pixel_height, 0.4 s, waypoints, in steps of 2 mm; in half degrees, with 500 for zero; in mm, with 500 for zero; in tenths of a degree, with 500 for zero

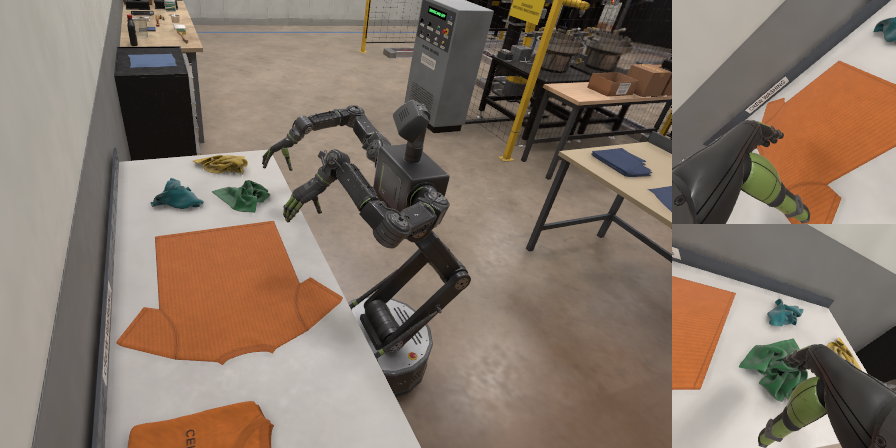R -183 993 1812, -1 97 -24, -100 1 8, 96, tips 15 -12 123, 21 106 124, 4 106 125, -13 107 122, -28 104 102. L -43 878 1289, 0 100 0, 94 0 34, 96, tips 15 12 123, 21 -106 124, 4 -106 125, -13 -107 122, -28 -104 102. Base. Camera 2001, 5 58 81, 100 -8 0

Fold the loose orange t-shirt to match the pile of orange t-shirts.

R273183480499484495500 L302212562 B500500500
